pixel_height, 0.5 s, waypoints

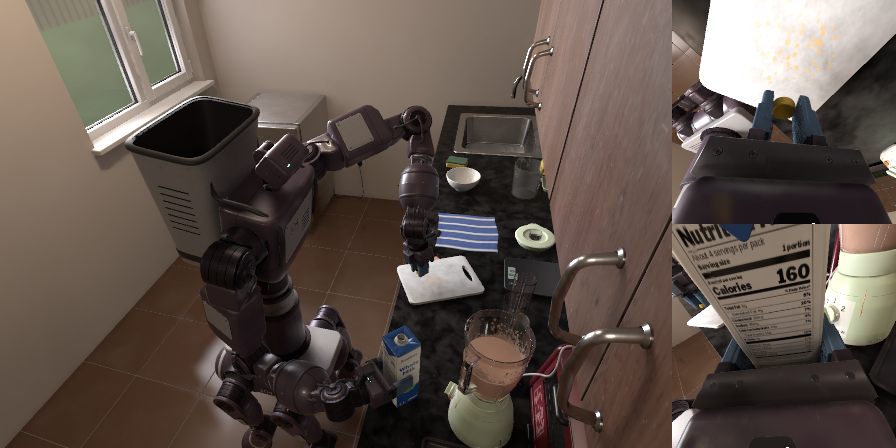R 82 923 616, 90 -1 44, 44 0 -90, 67. L 205 981 1039, 11 99 -5, 50 -9 -86, 26. Camera 1054, -5 59 80, 100 8 0

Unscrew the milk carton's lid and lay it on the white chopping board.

R398369132500500500490 L418276024504500510474
